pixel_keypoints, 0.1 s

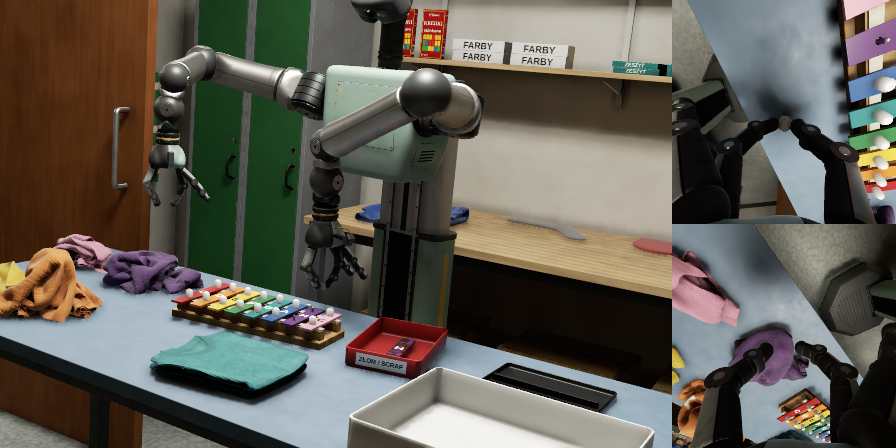R -439 -61 2203, -7 98 19, 93 0 38, 24, tips 0 -22 145, 23 102 129, 0 20 147, -23 102 129. L -30 130 1940, -4 97 23, -82 10 -57, 12, tips 0 16 144, 23 -97 134, 0 -13 146, -23 -94 136. Base. Camera 1380, 8 -98 -19

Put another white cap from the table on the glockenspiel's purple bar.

R332394500320463499340463501t500499500i500500500m500501501r500500500 L486500475479580476488577476t500499500i500501501m500502499r500495496 B500500500
